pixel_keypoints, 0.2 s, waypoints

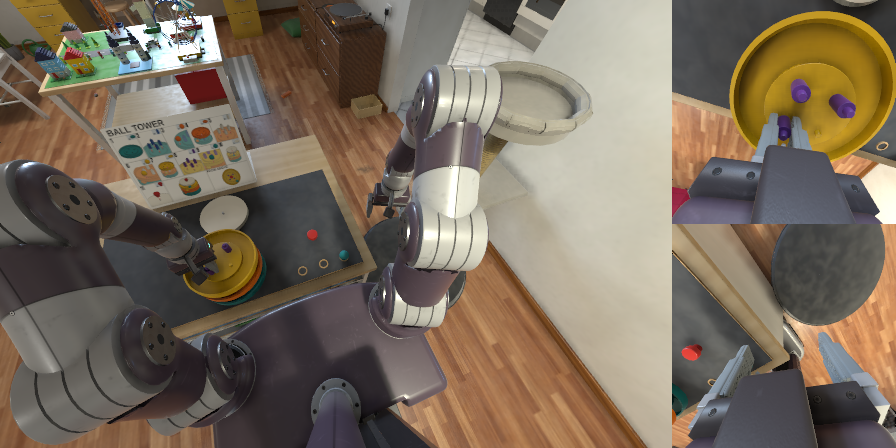R 158 -34 771, 0 51 86, 100 6 -3, 94. L -360 130 679, 0 51 86, 87 -42 25, 19. Base. Camera 1569, 0 -51 -86

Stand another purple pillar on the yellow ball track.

R555448500 L351541501382561503365572499 B500500500
